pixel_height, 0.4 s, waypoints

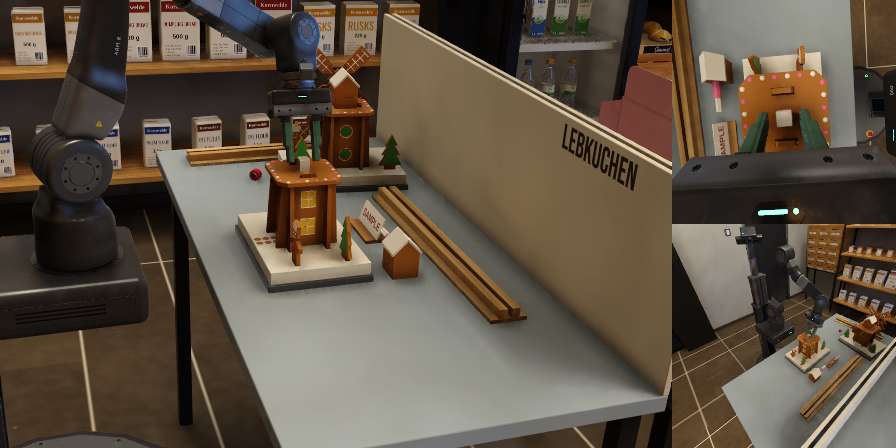R -36 572 1604, 11 92 -36, -95 -1 -31, 38. Base. Camera 775, 2 40 91, 100 -4 0

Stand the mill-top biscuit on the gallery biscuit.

R323134243500500499500 B500500500
